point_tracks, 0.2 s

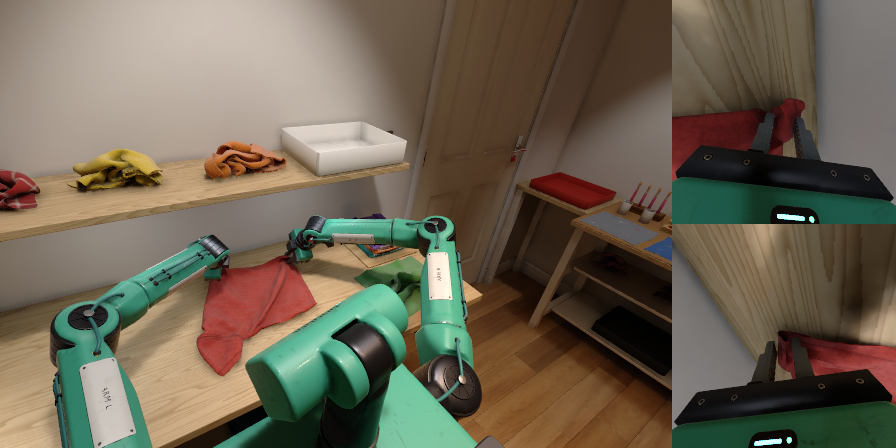R -170 121 1218, -51 49 71, 29 87 -39, 22. L -404 152 1126, -28 37 89, -4 -93 37, 28. Base. Camera 757, 7 -86 -51
0: (302.8, 241.6, 1.133)
1: (286.8, 251.3, 1.226)
2: (289.5, 261.7, 1.210)
10: (212.8, 258.6, 1.019)
11: (215.0, 261.6, 1.135)
12: (213.7, 275.5, 1.117)
base: (0.000, 0.000, 0.000)

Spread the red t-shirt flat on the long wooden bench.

0: (302.7, 241.3, 1.131)
1: (286.7, 251.0, 1.225)
2: (289.4, 261.5, 1.208)
10: (212.2, 258.7, 1.017)
11: (214.5, 261.7, 1.132)
12: (213.2, 275.6, 1.115)
